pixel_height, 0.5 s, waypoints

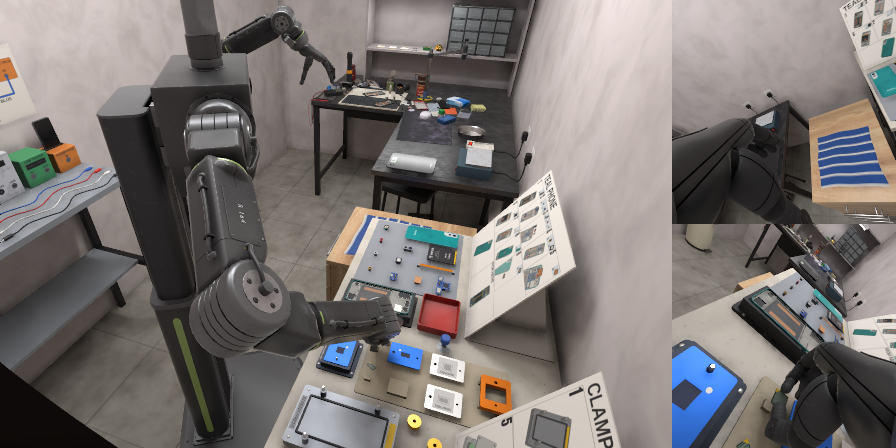R 99 710 576, -1 100 0, 34 1 94, 5, tips 14 25 91, 15 50 91, 6 37 59, -8 34 52, -18 34 47. L -56 346 1313, 0 100 0, -98 0 -20, 81, tips 13 10 103, 18 -89 104, 3 -90 105, -11 -90 102, -24 -88 86. Base. Camera 742, 1 57 82, 100 -1 0

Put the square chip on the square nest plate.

R360343035493538503497t500502499i501498499m500500500r500500500l500500500 L316080396500500500500 B500500500
